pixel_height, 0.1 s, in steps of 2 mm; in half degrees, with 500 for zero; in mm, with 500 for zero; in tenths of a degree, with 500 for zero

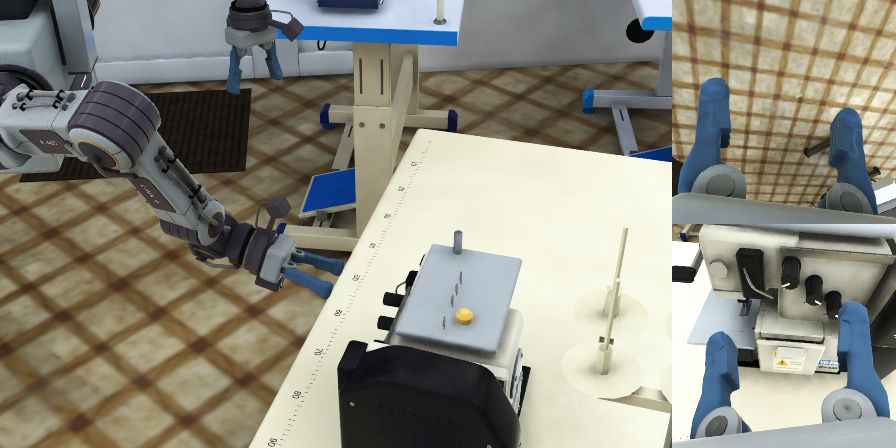R -38 825 1027, 93 27 -26, -18 -30 -94, 72. L -157 691 1380, 0 99 -10, -75 -7 -66, 72. Base. Camera 1855, -2 58 81, 100 4 0

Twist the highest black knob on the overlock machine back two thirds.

R344283511498503470500 L254078582500500500500
